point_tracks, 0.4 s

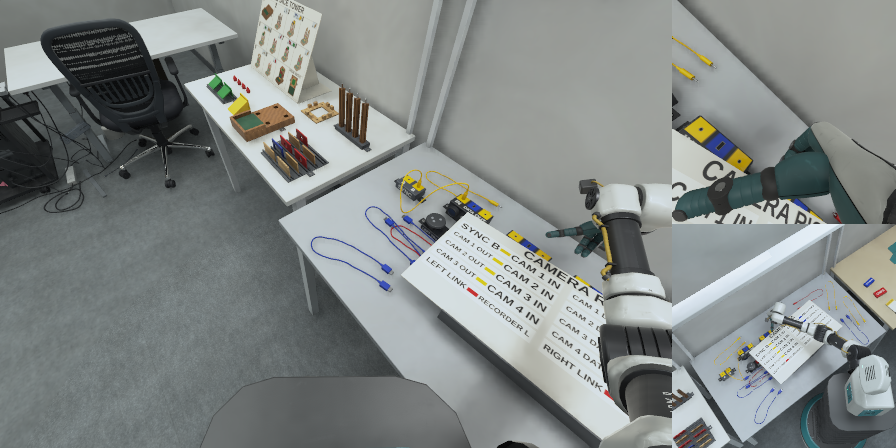R 596 70 720, -21 75 63, 70 -34 63, 51, tips 92 -25 86, 20 40 114, 5 43 114, -9 38 58, -21 37 54. Base. Head -1 51. Camera 1509, 0 -62 -78
0: (617.9, 213.6, 0.645)
1: (575.6, 257.4, 0.698)
2: (580.6, 245.8, 0.743)
3: (0.092, -0.025, 0.086)
4: (0.020, 0.040, 0.114)
5: (0.005, 0.043, 0.114)
6: (-0.009, 0.038, 0.058)
7: (-0.021, 0.037, 0.054)
base: (0.000, 0.000, 0.000)
head: (-0.010, 0.893)

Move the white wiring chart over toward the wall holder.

0: (611.9, 218.9, 0.660)
1: (570.7, 261.2, 0.713)
2: (575.9, 249.7, 0.758)
3: (0.091, -0.025, 0.086)
6: (-0.009, 0.038, 0.059)
